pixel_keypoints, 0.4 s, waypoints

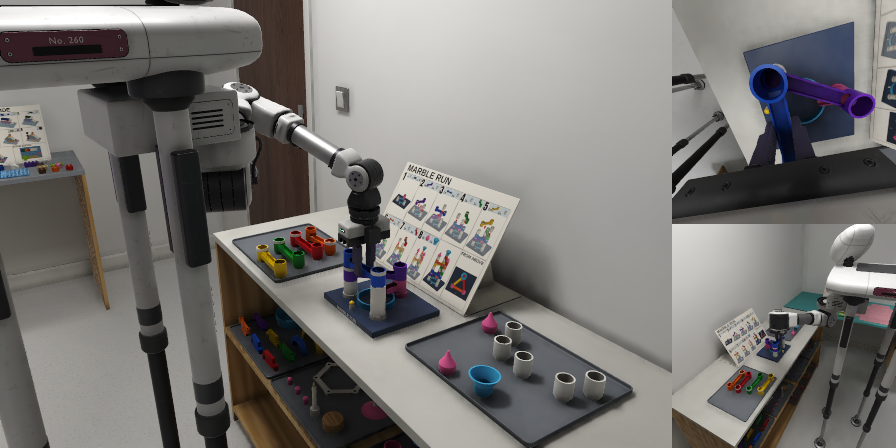R 65 103 1267, 1 93 36, 87 -19 46, 21. Base. Camera 662, -2 -94 -35

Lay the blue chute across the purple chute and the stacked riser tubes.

R527494500516570497537561504 B500500500
